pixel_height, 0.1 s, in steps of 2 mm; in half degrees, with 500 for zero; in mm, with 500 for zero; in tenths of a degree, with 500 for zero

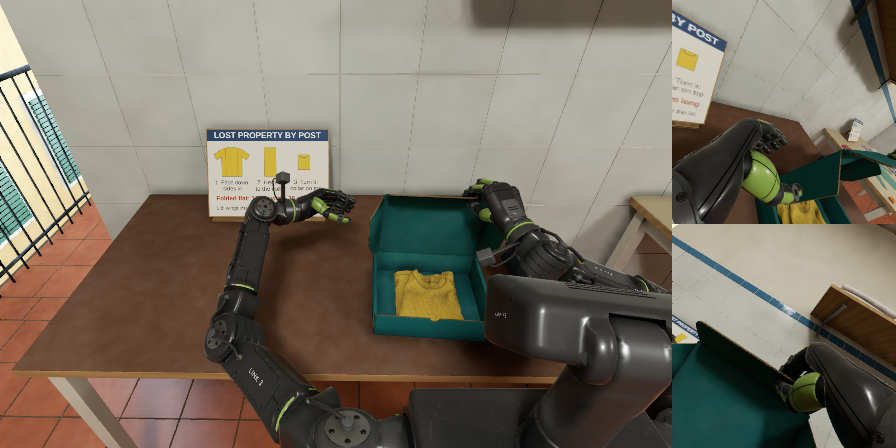R 298 453 693, -22 51 83, -11 -86 49, 0, tips 18 48 120, 22 60 126, 3 58 125, -12 55 122, -29 53 109. L 28 534 775, 94 30 -15, -16 1 -99, 61, tips 15 -9 124, 21 -85 125, 4 -85 125, -13 -86 122, -28 -88 109. Base. Camera 1572, 0 60 80, 100 1 0

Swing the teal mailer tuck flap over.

R471202559500498500500t503529481i498479491m501489495r500496498l500500500 L347210519500500500499t500500500i500500500m500500500r500500500l500501500
